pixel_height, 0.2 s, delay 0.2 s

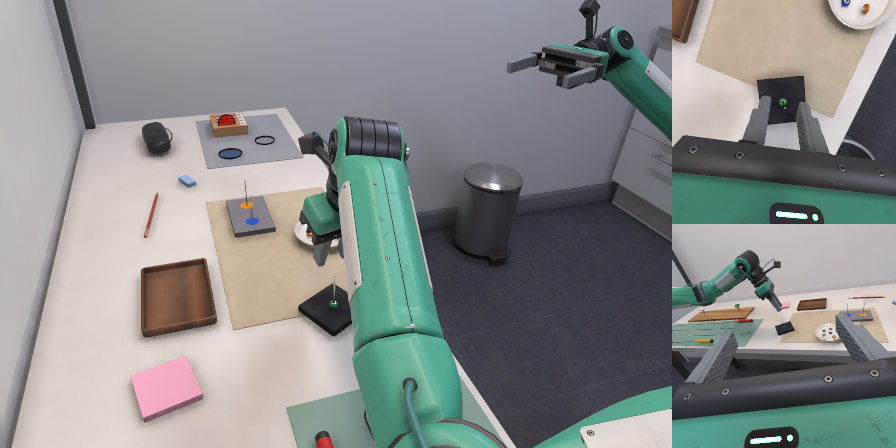R 375 263 928, -82 7 -56, -56 4 83, 110. L 3 441 610, -18 93 31, 86 0 51, 30. Camera 560, 1 54 84, 100 -2 0

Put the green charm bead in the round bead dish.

R539072297500500500500 L332253114498499499500
